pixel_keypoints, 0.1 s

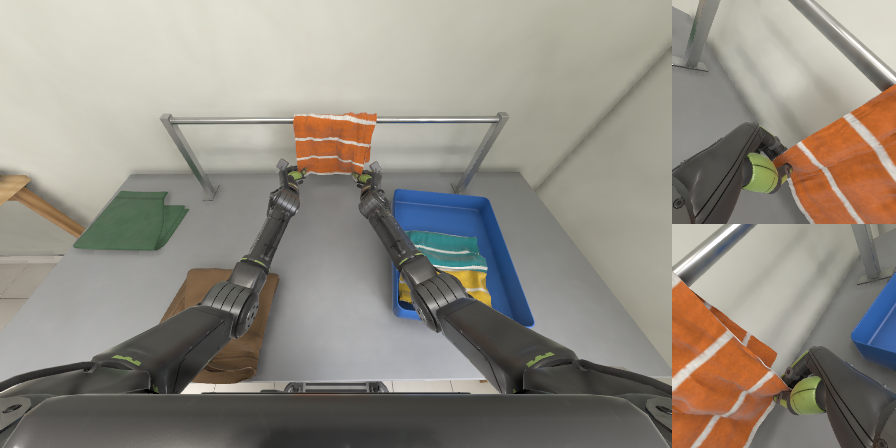R 76 -179 812, -58 -44 69, 81 -30 50, 0, tips 14 40 125, 25 47 125, 4 51 126, -13 47 122, -28 49 110. L -112 -189 801, 58 -46 68, 82 32 -48, 0, tips 15 -46 122, 21 -58 126, 4 -56 124, -13 -52 122, -28 -54 109. Base. Head 0 52. Camera 652, 0 -61 -79

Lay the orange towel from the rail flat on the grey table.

R546446475519430476523428477t503525490i495489495m500492496r500500500l500500500 L440440473468424475464422476t502487495i499513496m501503499r500501500l500500500 B500500500
